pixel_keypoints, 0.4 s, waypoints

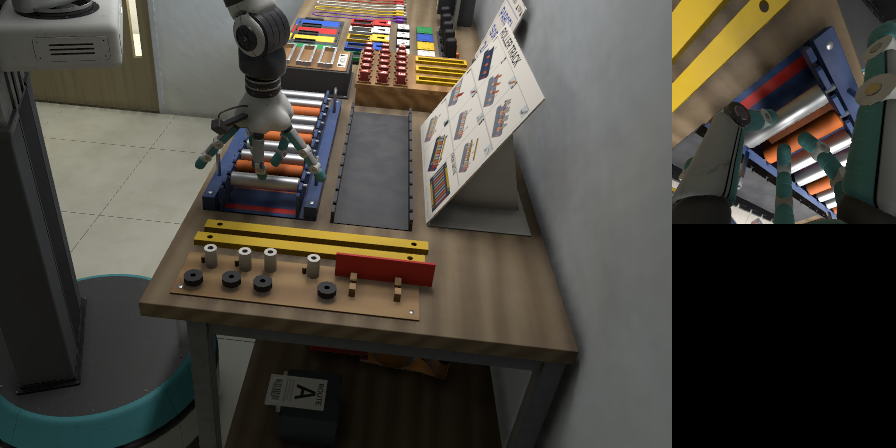R -130 -109 1118, -5 78 63, 10 -62 78, 34, tips 0 -26 147, 110 -35 132, 15 21 146, -14 20 146, -108 -35 134. Base. Camera 1425, 6 -82 -56

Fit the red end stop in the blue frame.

R453312442450419441455392448t500500500i504499496m500500500r499501500l494498495 B500500500
